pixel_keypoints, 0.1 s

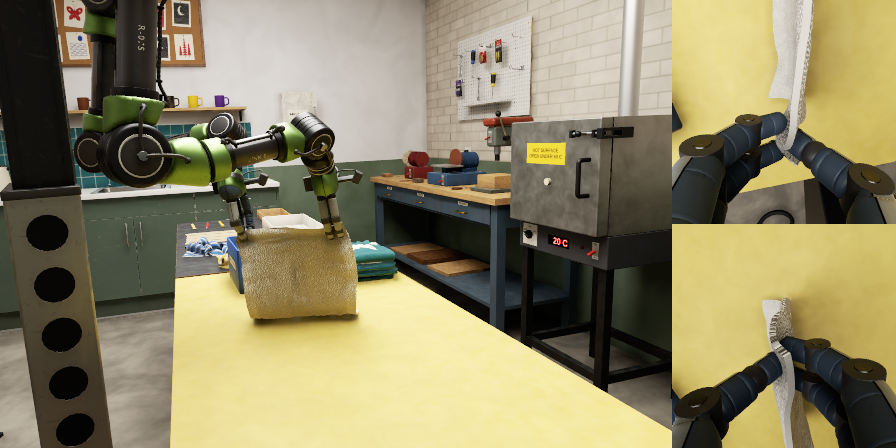R -2 16 1133, 19 95 25, -7 26 -96, 0, tips 0 -7 145, 12 5 147, -12 4 148. L -211 22 1152, 20 95 25, -7 27 -96, 0, tips 0 7 146, 12 -6 147, -12 -6 147. Base. Camera 1227, -4 -98 -17

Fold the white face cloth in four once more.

R489449472499526475498530474t500527484i500479489m500476487 L392454473403533474405530475t500472483i500522488m500523488 B500500500
